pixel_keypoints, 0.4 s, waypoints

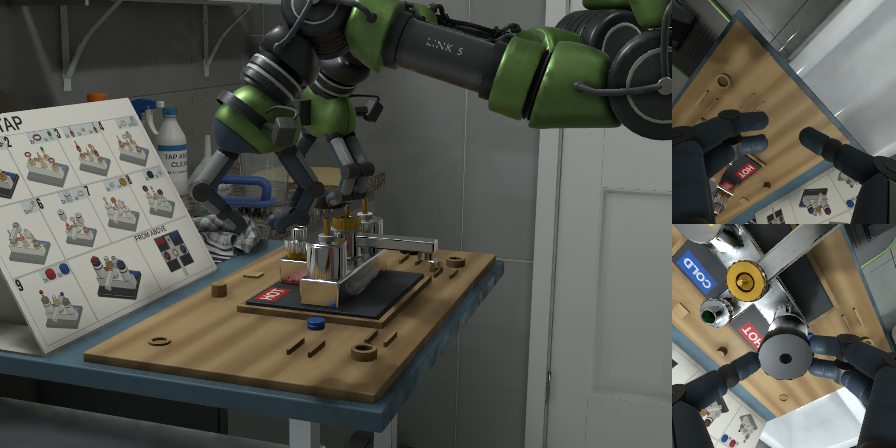R -13 -27 1206, 0 98 21, 64 17 -75, 40, tips 0 -28 129, 12 29 130, -12 28 130. L -81 9 997, 0 98 21, -94 7 -34, 26, tips 0 22 129, 12 -22 131, -12 -21 130. Base. Camera 379, 0 -98 -21

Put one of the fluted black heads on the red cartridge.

R488327498477463493498472502t500505499i500496499m500497499 L421341501403513502441509500t500500500i500500500m500500499 B500500500
